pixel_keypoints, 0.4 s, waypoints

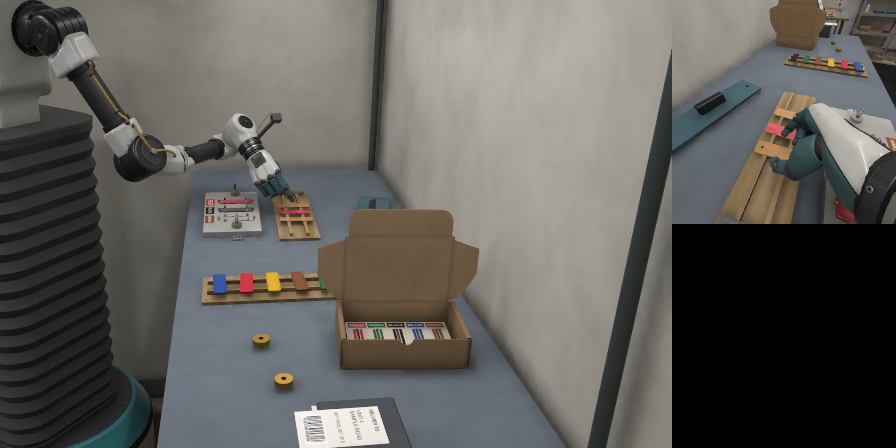R -124 -79 1807, 54 75 38, 17 34 -92, 23, tips 15 20 124, 15 73 125, 6 43 74, -10 40 66, -21 39 59. Base. Camera 652, 3 -93 -37

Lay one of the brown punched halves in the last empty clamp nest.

R430419506454466509457475505t500500500i500499500m500500500r500500499l500500500 B500500500
